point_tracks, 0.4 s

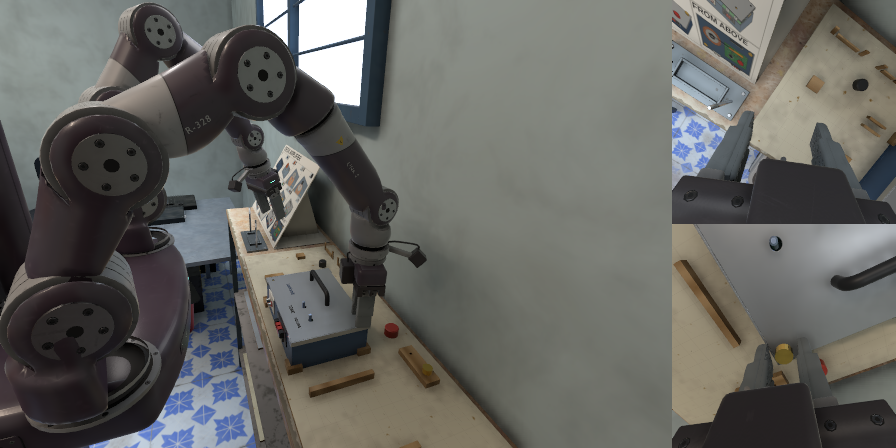R 48 172 631, -6 92 38, -13 -39 91, 28. L -180 -36 943, 17 80 57, 72 30 -62, 60. Base. Camera 1336, 5 -93 -38
0: (366.4, 257.8, 0.585)
1: (362.8, 321.7, 0.609)
2: (357.8, 305.7, 0.653)
10: (258.9, 172.7, 0.874)
11: (280.2, 214.2, 0.918)
12: (263.2, 206.5, 0.967)
base: (0.000, 0.000, 0.000)

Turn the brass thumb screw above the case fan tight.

0: (366.5, 258.3, 0.585)
1: (361.3, 317.3, 0.622)
2: (359.2, 310.6, 0.640)
10: (258.9, 172.7, 0.874)
11: (280.1, 214.1, 0.918)
12: (263.1, 206.5, 0.967)
